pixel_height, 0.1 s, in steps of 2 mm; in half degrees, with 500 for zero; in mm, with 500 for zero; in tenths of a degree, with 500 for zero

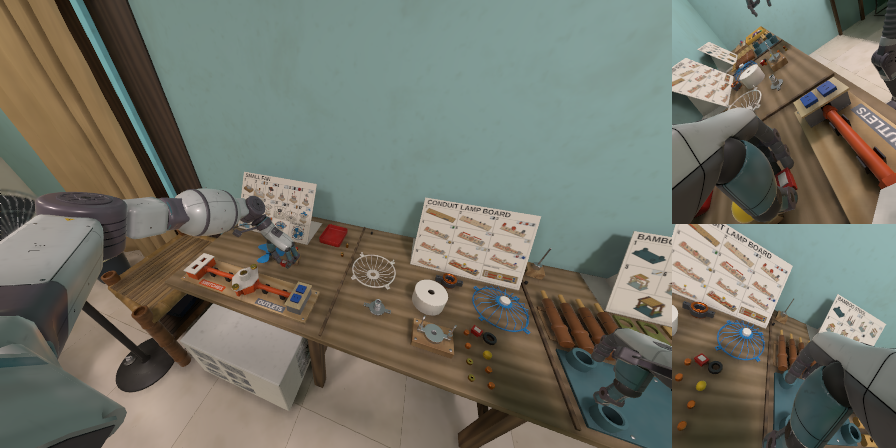R 551 527 186, 1 100 0, 64 -1 77, 50, tips 22 10 153, 22 106 154, 9 54 93. L -215 679 654, 0 100 1, -96 0 30, 24, tips 22 -36 153, 34 -81 154, 9 -81 154. Base. Camera 1551, 0 60 80, 100 0 0

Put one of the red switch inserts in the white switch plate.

R601374512500500500499t500500500m500499500 L283259438500498500486t502482496i499509497m499508496 B500500500
